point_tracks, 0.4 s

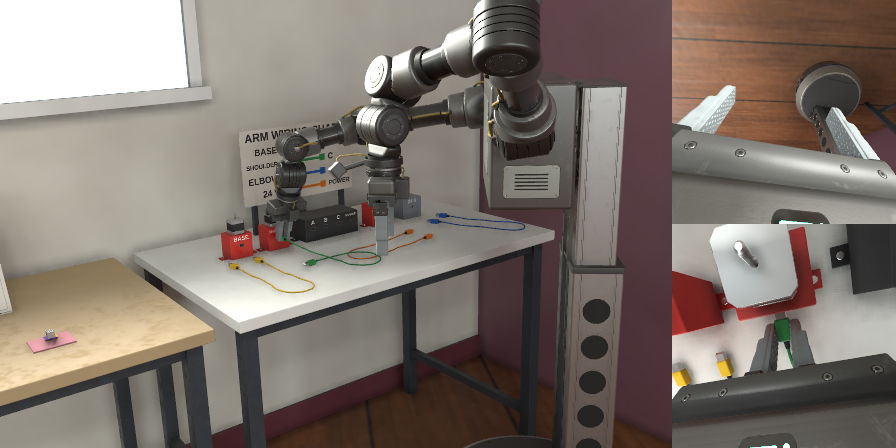R -158 35 2123, -15 84 52, 82 -19 54, 16. L 91 27 1311, 4 96 26, 16 -27 95, 110. Base. Camera 636, -4 -96 -26
0: (286.5, 199.9, 2.061)
1: (276.6, 235.8, 2.114)
2: (286.9, 233.5, 2.133)
10: (382.8, 173.3, 1.279)
11: (387.6, 227.8, 1.373)
12: (381.0, 248.3, 1.249)
base: (0.000, 0.000, 0.000)

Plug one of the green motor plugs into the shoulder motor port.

0: (285.5, 199.7, 2.066)
1: (277.7, 235.0, 2.123)
2: (283.6, 233.6, 2.134)
10: (382.5, 173.2, 1.280)
11: (387.4, 227.8, 1.373)
12: (380.8, 248.2, 1.250)
base: (0.000, 0.000, -0.001)
